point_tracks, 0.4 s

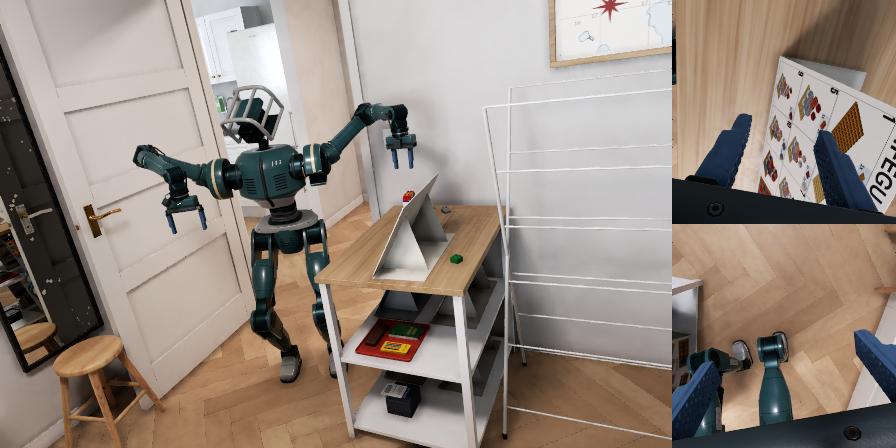R -555 17 1865, 17 93 33, -98 13 12, 110. L 270 -232 1962, 15 94 32, 86 3 -51, 52. Base. Camera 1531, -17 -93 -33
0: (179.8, 197.5, 1.826)
1: (204.7, 225.2, 1.858)
2: (172.2, 229.8, 1.873)
10: (399.4, 134.7, 1.923)
11: (411.3, 164.4, 1.943)
12: (394.4, 164.9, 1.980)
base: (0.000, 0.000, 0.000)

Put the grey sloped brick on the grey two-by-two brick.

10: (410.7, 136.5, 1.953)
11: (422.8, 164.4, 1.991)
12: (405.2, 167.5, 1.991)
